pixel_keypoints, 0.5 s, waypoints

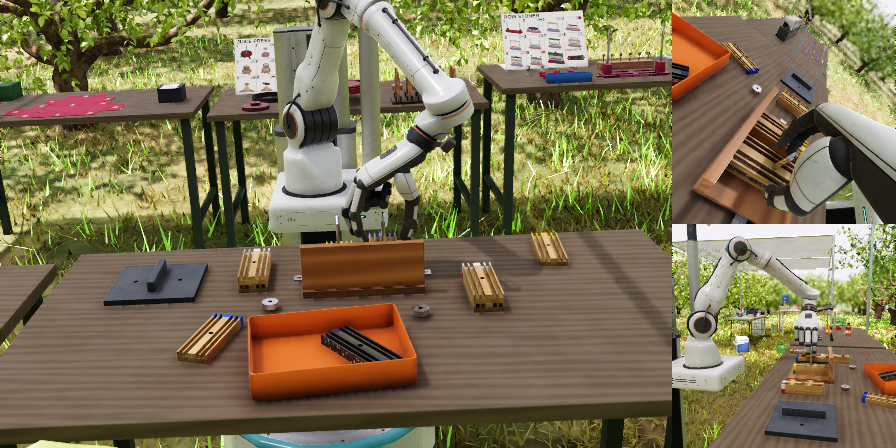R 98 18 1615, 5 94 34, -100 4 2, 62, tips 21 25 177, 34 108 178, 9 109 178, -14 58 94, -31 55 84. Base. Camera 667, -5 -94 -34

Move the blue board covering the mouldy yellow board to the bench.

R545442504565523504530526504t500505500i500495500m500494500r500500499l500500499 B500500500
